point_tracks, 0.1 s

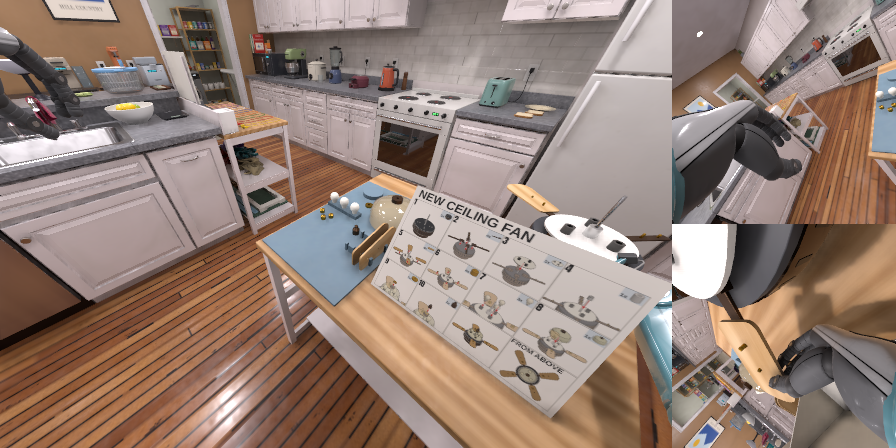R 473 68 597, -59 -68 45, -8 60 80, 4, tips 15 34 125, 22 52 121, 4 52 120. L -387 -147 311, -1 52 86, 5 86 -51, 33, tips 15 -23 124, 21 -71 125, 4 -71 125. Base. Head 0 39. Camera 544, 0 -78 -63
0: (558.9, 284.4, 0.544)
1: (515.6, 246.3, 0.588)
2: (509.3, 250.7, 0.607)
3: (0.015, 0.034, 0.125)
4: (0.022, 0.052, 0.121)
5: (0.004, 0.052, 0.120)
10: (-80.4, -2.3, 0.208)
11: (44.3, 129.0, 0.297)
12: (66.8, 105.6, 0.324)
13: (0.015, -0.023, 0.124)
14: (0.021, -0.071, 0.125)
15: (0.004, -0.071, 0.125)
base: (0.000, 0.000, 0.000)
head: (0.000, 0.681)

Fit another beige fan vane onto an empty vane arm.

0: (566.2, 288.8, 0.535)
1: (521.9, 249.6, 0.579)
2: (515.0, 254.2, 0.599)
3: (0.015, 0.033, 0.124)
4: (0.022, 0.053, 0.121)
5: (0.004, 0.053, 0.120)
10: (-80.4, -2.4, 0.208)
11: (44.3, 128.9, 0.297)
12: (66.7, 105.6, 0.324)
13: (0.015, -0.022, 0.125)
head: (-0.001, 0.682)
